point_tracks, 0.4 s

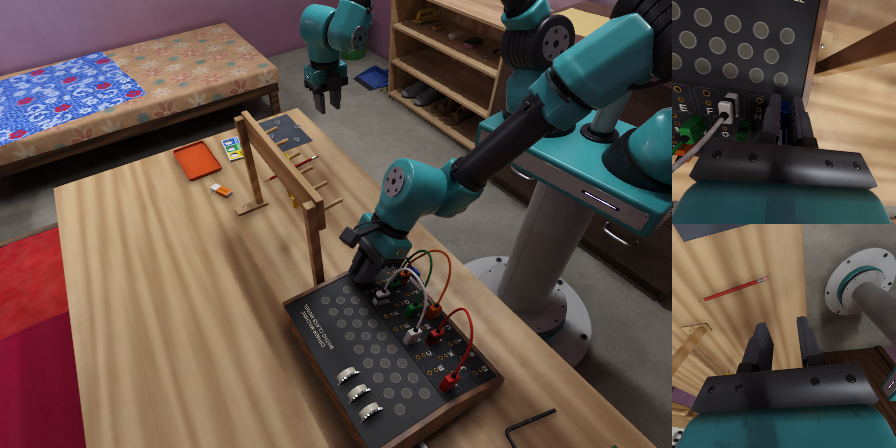R -21 -305 1050, 5 71 70, 86 -38 33, 32. L 49 89 764, -41 80 44, -50 -60 63, 12. Camera 689, -5 -71 -71
0: (323.6, 56.6, 0.965)
1: (317.7, 106.3, 1.041)
2: (335.5, 100.5, 1.058)
10: (391.9, 219.0, 0.711)
11: (356.9, 265.3, 0.774)
12: (366.2, 277.0, 0.753)

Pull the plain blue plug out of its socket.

10: (392.8, 217.1, 0.708)
11: (359.3, 265.9, 0.767)
12: (365.2, 273.2, 0.755)
